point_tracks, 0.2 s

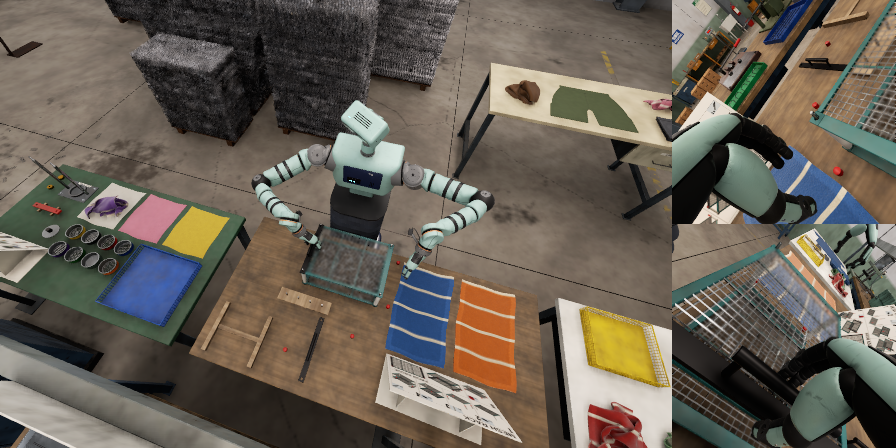R -111 102 1289, -2 53 85, 90 38 -21, 40, tips 12 13 105, 18 65 105, 3 65 105. L 302 195 1154, -3 53 85, 53 -71 46, 40, tips 13 -13 105, 18 -66 105, 4 -65 105. Base. Camera 2125, 2 -53 -85
0: (310.2, 231.9, 1.187)
1: (306.0, 242.0, 1.296)
2: (317.2, 247.1, 1.283)
3: (0.012, 0.013, 0.105)
4: (0.018, 0.065, 0.105)
5: (0.003, 0.065, 0.105)
10: (414.0, 257.0, 1.052)
11: (409.2, 263.5, 1.168)
12: (403.4, 274.7, 1.140)
13: (0.013, -0.013, 0.105)
14: (0.018, -0.066, 0.105)
15: (0.004, -0.065, 0.105)
base: (0.000, 0.000, 0.000)

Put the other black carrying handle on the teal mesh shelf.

0: (309.9, 229.9, 1.172)
1: (305.7, 240.3, 1.281)
2: (317.0, 245.4, 1.268)
3: (0.012, 0.014, 0.105)
5: (0.004, 0.065, 0.105)
10: (414.0, 257.0, 1.052)
11: (409.2, 263.4, 1.168)
12: (403.3, 274.7, 1.140)
13: (0.013, -0.012, 0.105)
